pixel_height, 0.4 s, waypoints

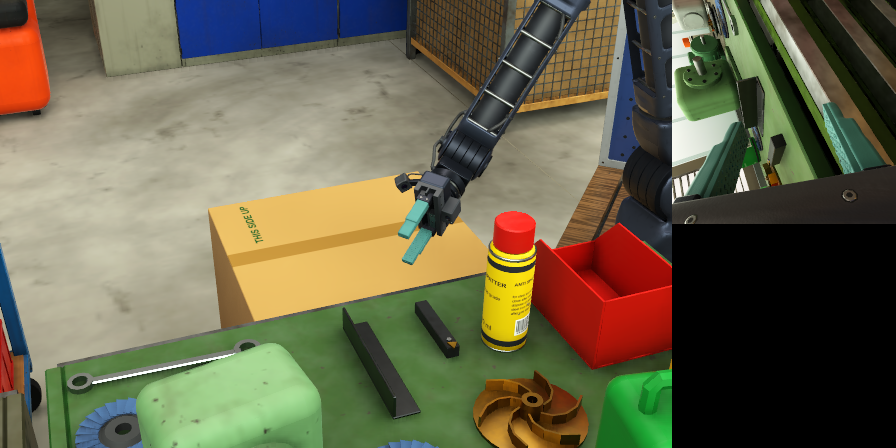R 106 784 1232, -51 37 -78, 13 93 35, 64. Camera 911, -1 52 86, 100 2 0

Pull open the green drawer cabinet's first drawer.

R372274072470478507494
